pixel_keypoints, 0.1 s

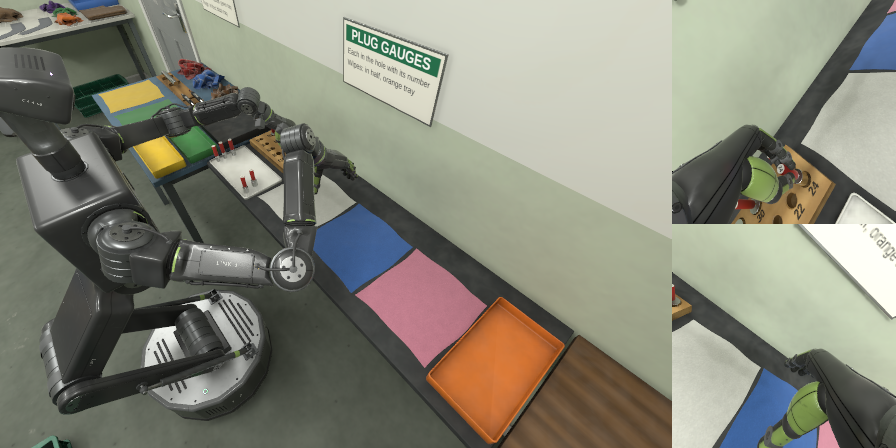R -14 -123 925, 1 66 75, 77 -49 41, 96, tips 15 -12 123, 21 106 124, 4 106 125, -13 107 122, -28 104 102. L -173 -278 1170, 1 66 75, -96 21 -17, 4, tips 15 -36 123, 24 -52 125, 6 -59 125, -10 -43 56, -22 -42 51. Base. Camera 794, -1 -66 -75

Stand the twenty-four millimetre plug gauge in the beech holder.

R493384500479449500509423500 L447343501450388501454387499t500486495i499504499m500510495r500500500l501501500
